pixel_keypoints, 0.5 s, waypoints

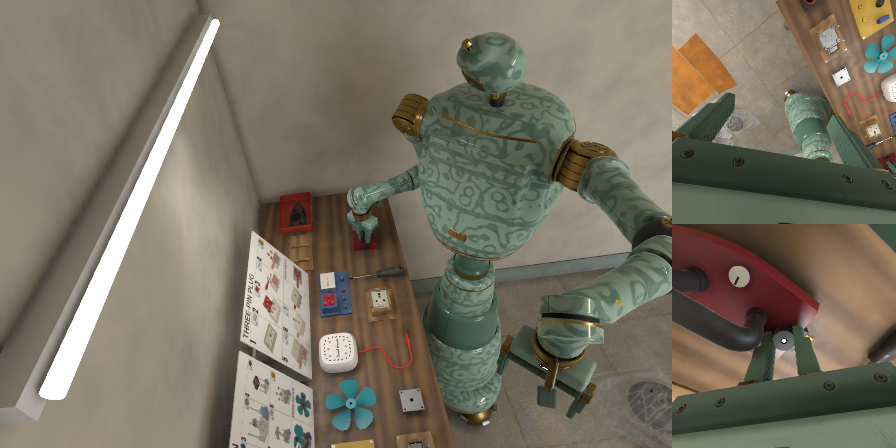R 111 56 1591, 12 71 69, 77 37 -52, 22. L 346 283 707, 11 73 68, -74 -40 54, 110. Base. Camera 2037, -11 -73 -68

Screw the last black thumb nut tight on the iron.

R525486500520520496534520503 L715689500 B500500500
